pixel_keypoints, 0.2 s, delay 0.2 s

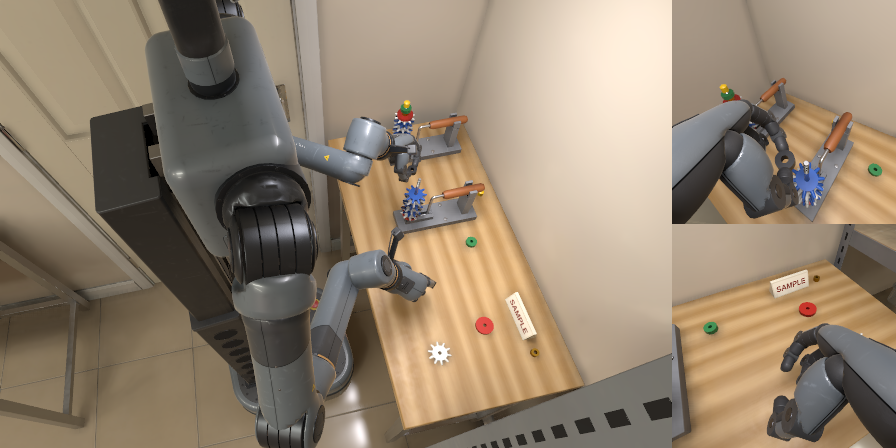R 183 120 1121, 8 -10 99, 81 58 0, 17, tips 17 23 108, 26 69 109, 6 44 75, -13 40 67. L 179 -126 1089, 36 65 67, -35 76 -55, 8, tips 17 -28 108, 25 -62 109, 6 -44 66, -13 -42 58. Base. Camera 1129, -2 -49 -87

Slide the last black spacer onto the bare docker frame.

R577588500566563500580579500t500500500i500500500m500500500r500500500 L569374499580433506582424501t501497499i500503498m500500500r500500501 B500500500
